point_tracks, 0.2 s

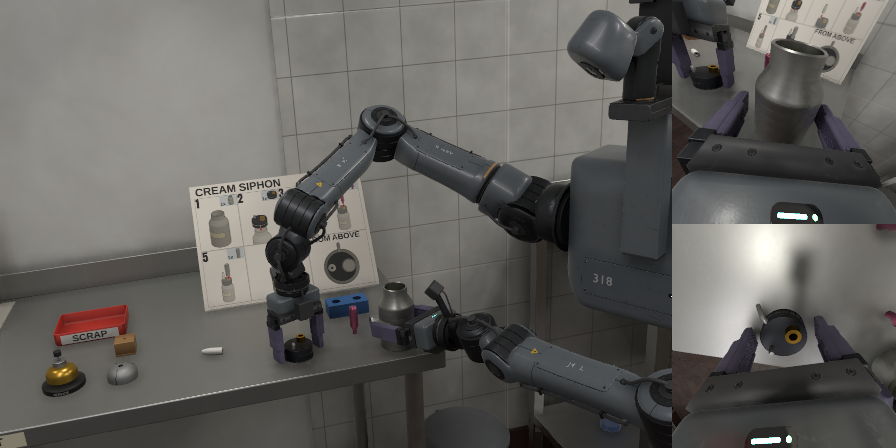R -74 245 1331, 8 95 31, 81 -24 54, 81. L 118 192 1341, -66 -4 75, 73 -26 63, 94. Base. Camera 1504, -8 -95 -31
0: (291.8, 291.0, 1.294)
1: (275.9, 355.4, 1.304)
2: (318.5, 338.2, 1.358)
10: (440.8, 328.8, 1.250)
11: (412.9, 309.6, 1.377)
12: (374.1, 329.8, 1.305)
base: (0.000, 0.000, 0.000)

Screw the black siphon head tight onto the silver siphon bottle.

0: (292.0, 291.2, 1.295)
1: (284.7, 352.0, 1.315)
2: (310.3, 341.7, 1.348)
10: (440.9, 329.0, 1.251)
11: (406.5, 313.1, 1.364)
12: (381.4, 326.2, 1.318)
